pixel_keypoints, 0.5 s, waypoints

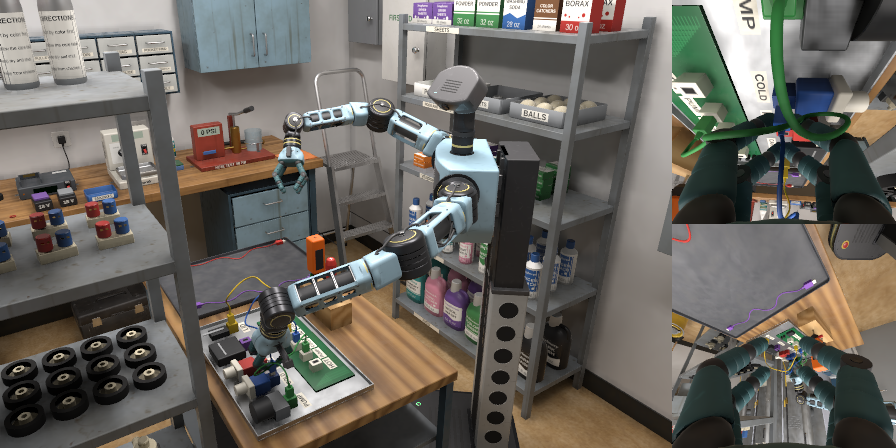R -151 -117 1762, -4 98 -21, 99 1 -12, 31, tips 18 -24 131, 19 24 131, -19 24 131, -19 -24 131. L -161 319 1286, -17 66 73, -86 27 -44, 10, tips 18 11 130, 19 -15 131, -19 -5 130, -19 4 130. Base. Camera 884, -2 -91 -40

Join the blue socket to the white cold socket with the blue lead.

R455393500444445500463445500i500500500m500500500r500500500 L436665504428705506436701502t500469479i500546462m500541461r500460461 B500500500
